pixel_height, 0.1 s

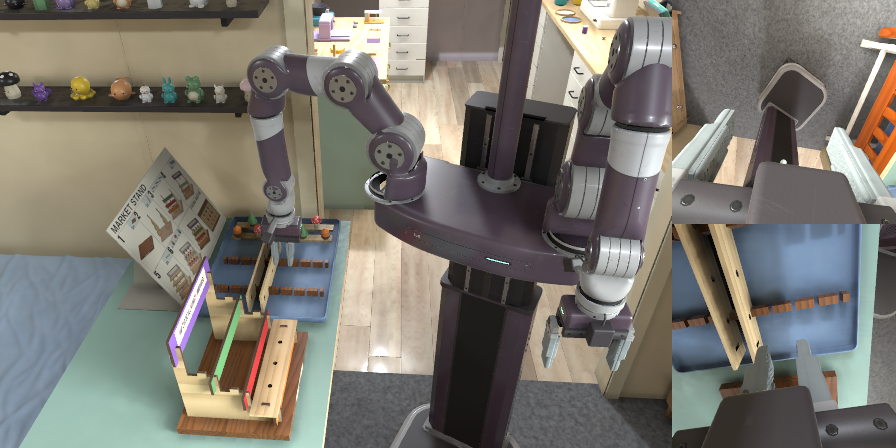R -167 913 1118, -4 100 0, 100 4 -9, 26. L 377 741 626, 0 100 0, -100 0 9, 94. Base. Camera 1054, -2 59 81, 100 4 0

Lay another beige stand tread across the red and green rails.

R273244150500501497511 L579358313500500500500 B500500500
